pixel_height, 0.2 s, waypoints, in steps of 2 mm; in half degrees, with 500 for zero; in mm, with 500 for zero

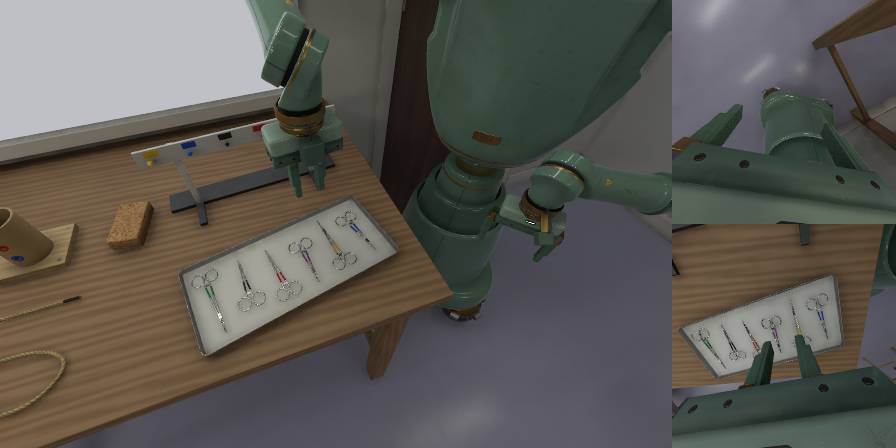R -54 363 380, -1 100 -1, 90 1 43, 31. L 387 570 393, 0 100 0, -86 0 51, 110. Camera 1299, -1 78 63, 100 2 0

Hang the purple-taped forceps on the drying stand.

R308185468500500499500 L499256338
